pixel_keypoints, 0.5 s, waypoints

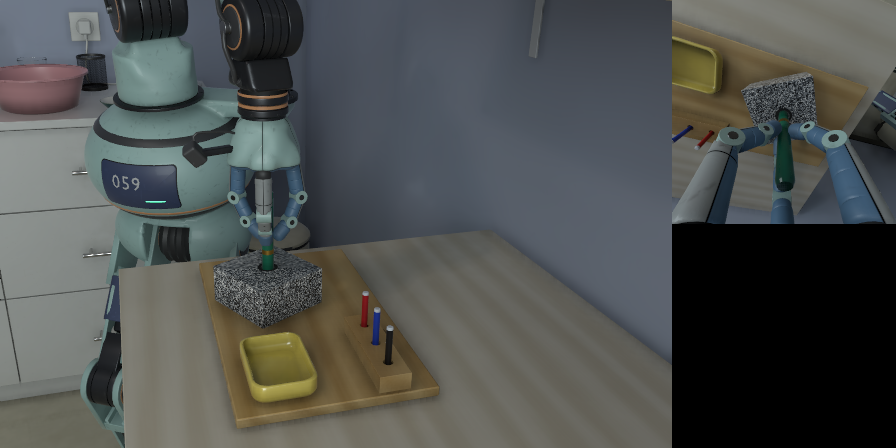R -88 9 852, -2 92 38, -6 -38 92, 10, tips 0 -12 146, 8 10 146, -15 4 146. Base. Camera 446, 2 -92 -38

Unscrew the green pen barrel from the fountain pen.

R429370500427517492432497507t500491500i508503500m493505500 B500500500
